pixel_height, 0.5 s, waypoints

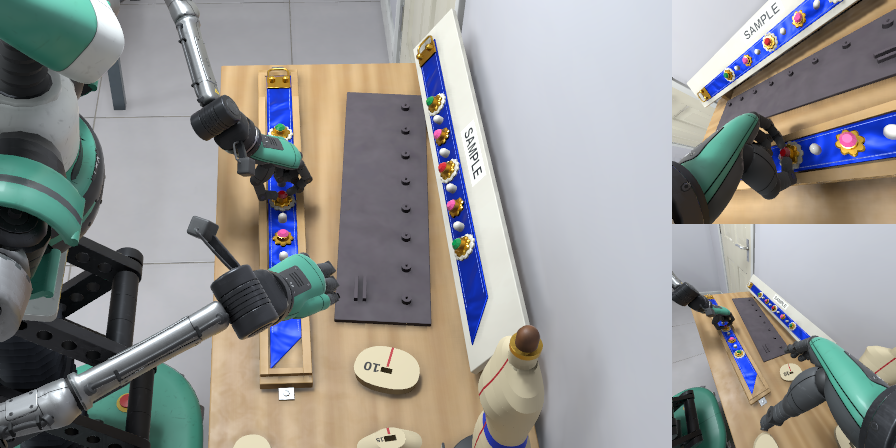R -51 1029 873, -23 91 36, 77 -6 64, 96, tips 15 -12 123, 21 106 124, 4 106 125, -13 107 122, -28 104 102. L -64 1277 1315, 0 100 0, -94 0 -35, 8, tips 18 -30 107, 18 -61 109, 6 -45 63, -10 -43 56, -22 -41 51. Base. Camera 1305, 2 71 70, 100 -2 0

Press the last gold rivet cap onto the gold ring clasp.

R277297276t500500500 L282196027500500500512t500510500i498489499m500501504r500501501l500501502 B500500500
